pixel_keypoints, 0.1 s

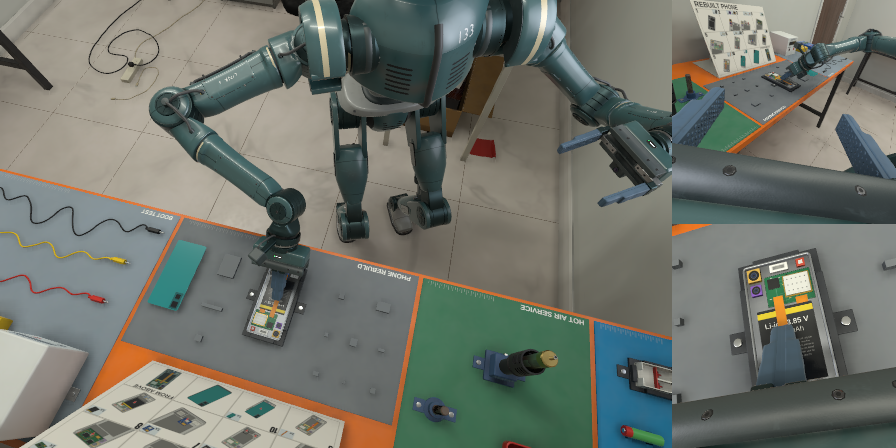R -128 152 782, -15 90 41, -96 -23 14, 0. L 442 -91 630, -94 33 0, -30 -84 46, 110. Base. Camera 797, -2 -44 -90

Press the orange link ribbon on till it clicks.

R442529487450606488425595495 L810390498726383499771468499 B500500500
